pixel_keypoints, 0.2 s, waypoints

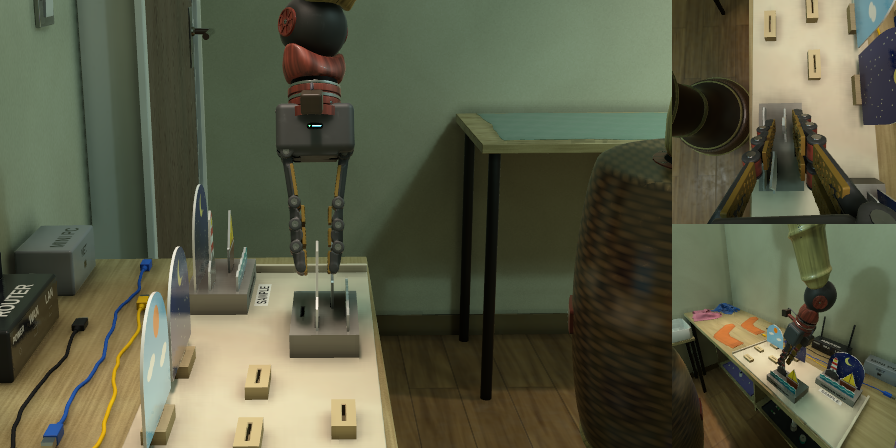R -22 38 1181, 2 99 -14, -100 2 -2, 23. Camera 1208, 0 -97 -26

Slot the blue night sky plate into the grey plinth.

R479396500502546500459548500
